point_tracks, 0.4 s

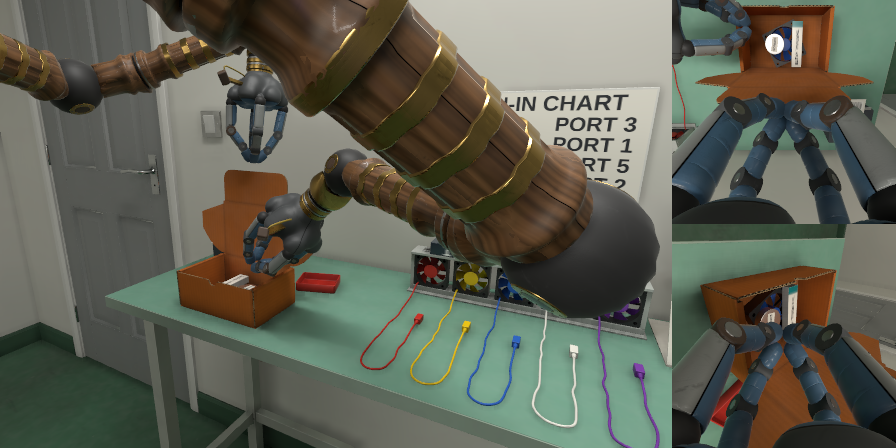R -160 73 837, -64 56 52, -8 -72 69, 10, tips 0 -16 179, 12 0 180, 0 14 179, -16 0 179. L -184 -156 924, -8 99 9, -96 -5 -28, 1, tips 0 12 178, 13 2 179, 0 -8 178, -13 2 179. Base. Camera 416, 0 -97 -25
0: (291.5, 225.6, 0.775)
1: (257.0, 264.2, 0.827)
2: (257.7, 252.8, 0.848)
3: (0.000, -0.016, 0.179)
4: (0.012, 0.000, 0.180)
5: (0.000, 0.014, 0.179)
6: (-0.016, 0.000, 0.179)
10: (257.0, 100.2, 0.913)
11: (249.1, 153.7, 0.921)
12: (258.6, 154.6, 0.927)
13: (0.000, 0.012, 0.178)
14: (0.013, 0.002, 0.179)
15: (0.000, -0.008, 0.178)
16: (-0.013, 0.002, 0.179)
base: (0.000, 0.000, 0.000)

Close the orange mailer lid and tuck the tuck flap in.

0: (297.9, 239.4, 0.759)
1: (257.8, 269.9, 0.815)
2: (258.9, 261.7, 0.828)
3: (0.000, -0.007, 0.179)
4: (0.006, 0.000, 0.179)
5: (0.000, 0.006, 0.178)
6: (-0.007, 0.000, 0.179)
10: (257.6, 99.6, 0.912)
11: (249.8, 153.3, 0.922)
12: (258.8, 154.2, 0.927)
13: (0.000, 0.010, 0.176)
14: (0.008, 0.002, 0.176)
15: (0.001, -0.004, 0.176)
16: (-0.009, 0.003, 0.177)
